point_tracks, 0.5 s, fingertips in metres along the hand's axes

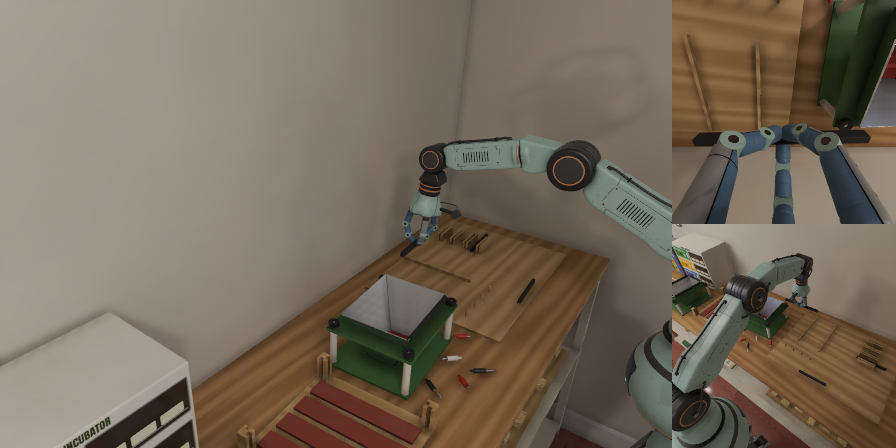R 237 48 1553, -13 90 41, -88 9 -47, 5, tips 0 -10 145, 6 1 145, -14 7 146. Base. Camera 1739, 2 -90 -44
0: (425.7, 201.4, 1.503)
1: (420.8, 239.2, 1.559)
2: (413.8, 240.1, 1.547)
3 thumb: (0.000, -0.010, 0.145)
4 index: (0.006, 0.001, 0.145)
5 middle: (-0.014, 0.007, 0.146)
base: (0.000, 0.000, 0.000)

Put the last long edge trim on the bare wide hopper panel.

0: (425.7, 201.5, 1.503)
1: (420.0, 239.3, 1.557)
2: (414.4, 240.0, 1.548)
3 thumb: (0.000, -0.002, 0.141)
4 index: (-0.007, -0.003, 0.137)
5 middle: (0.001, -0.001, 0.138)
base: (0.000, 0.074, 0.000)
